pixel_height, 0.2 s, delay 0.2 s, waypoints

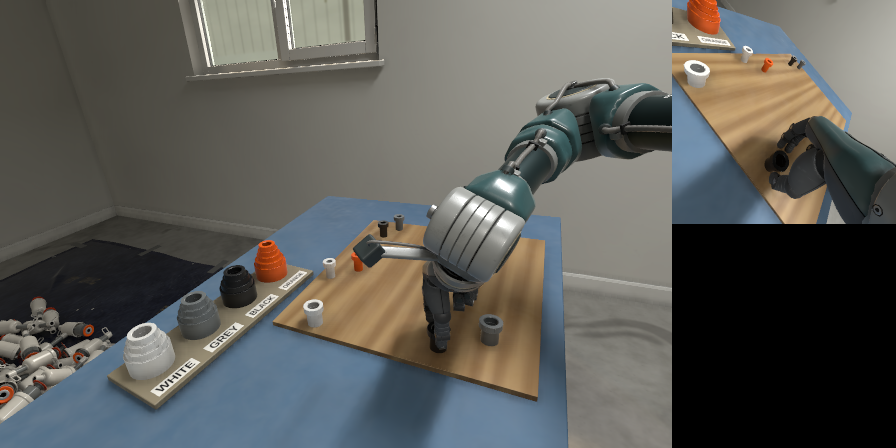R 115 358 435, 1 100 1, 12 -1 99, 38, tips 15 20 125, 24 73 125, 6 73 125, -10 40 66, -21 40 59. Base. Camera 406, -3 40 92, 100 9 0

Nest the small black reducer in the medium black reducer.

R438327045500500500473t500512498i500492499m500494499r500500498l500500499 B499500500
